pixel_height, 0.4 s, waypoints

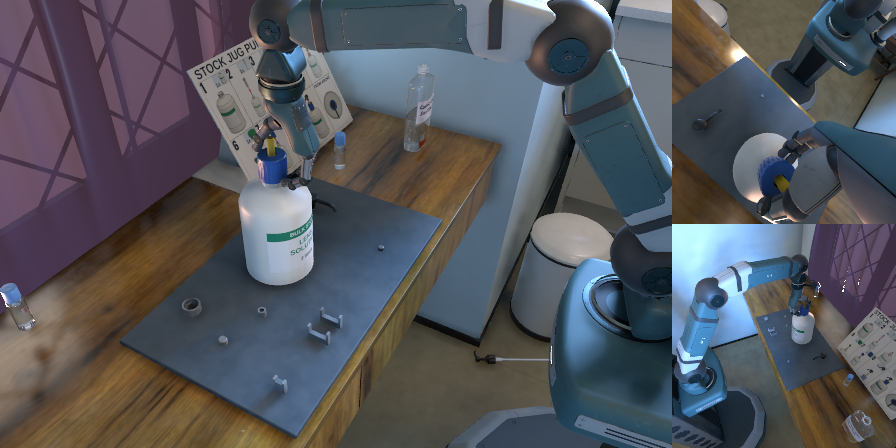R -98 485 765, -53 79 30, 69 61 -39, 57, tips 16 12 125, 23 84 126, 6 83 125. Base. Camera 721, 0 63 78, 100 0 0

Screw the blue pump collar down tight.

R273161236500493499482t499514499i500493499m500493500 B500500500
